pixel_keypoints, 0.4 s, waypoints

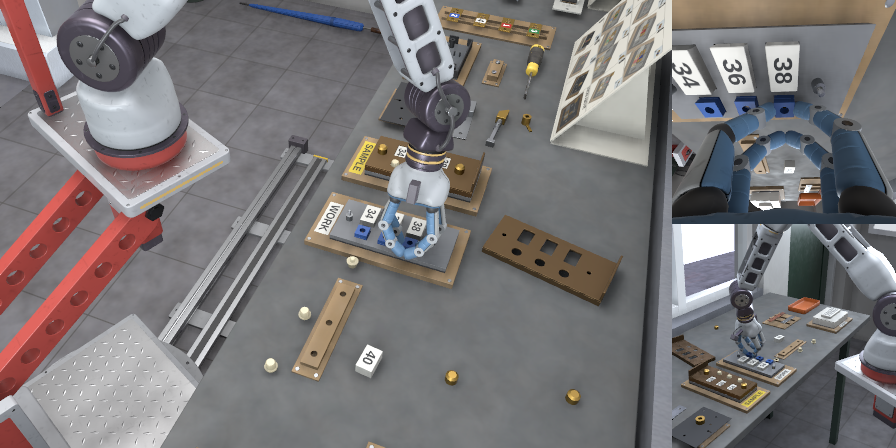R 117 36 1051, -12 86 49, 93 27 -25, 16, tips 18 -15 147, 18 17 147, -18 7 143, -18 -5 143. Base. Camera 830, 1 -69 -72

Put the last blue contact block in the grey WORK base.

R583435501560527500578536502t500499500i500501500m500501500r500499500 B500500500
